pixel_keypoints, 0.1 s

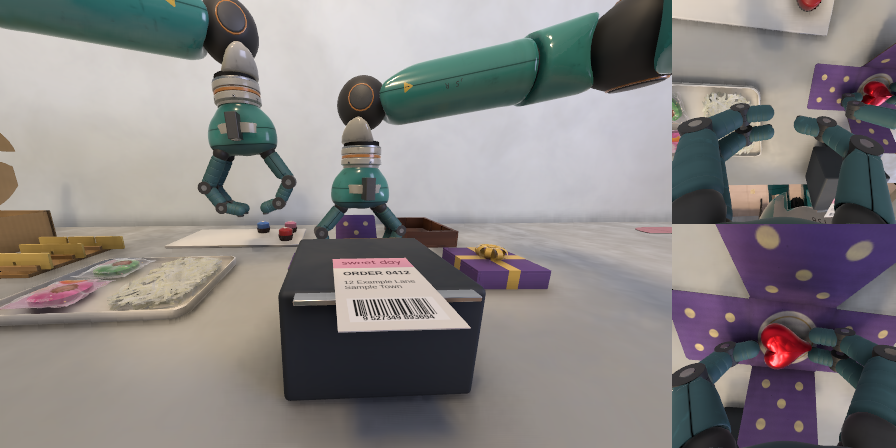R 37 58 371, 0 98 21, 98 -4 21, 49, tips 0 -34 130, 12 32 131, -12 32 131. L -122 -14 336, 6 97 21, 100 -8 6, 19, tips 0 19 130, 12 -18 130, -12 -17 130. Base. Camera 138, 0 -98 -21

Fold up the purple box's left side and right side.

R523441500507552506535549494t500512499i500488499m500488499 Lt500500500i500500500m500500500 B500500500
